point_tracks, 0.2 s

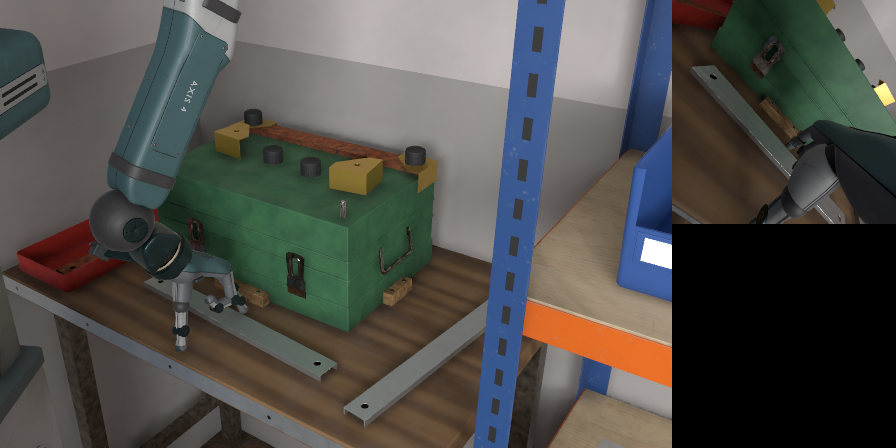R -176 143 1066, 11 92 38, 64 -35 68, 71, tips 15 -12 123, 15 105 123, 6 44 75. Base. Camera 634, -1 -89 -46
0: (197.6, 246.6, 1.021)
1: (187.7, 337.3, 1.035)
2: (235.7, 309.0, 1.097)
3: (0.015, -0.012, 0.123)
4: (0.015, 0.105, 0.123)
5: (0.006, 0.044, 0.075)
base: (0.000, 0.000, 0.000)

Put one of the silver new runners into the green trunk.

0: (200.7, 235.2, 1.026)
1: (198.4, 321.6, 1.049)
2: (231.8, 301.4, 1.095)
3: (0.015, 0.005, 0.122)
4: (0.015, 0.086, 0.120)
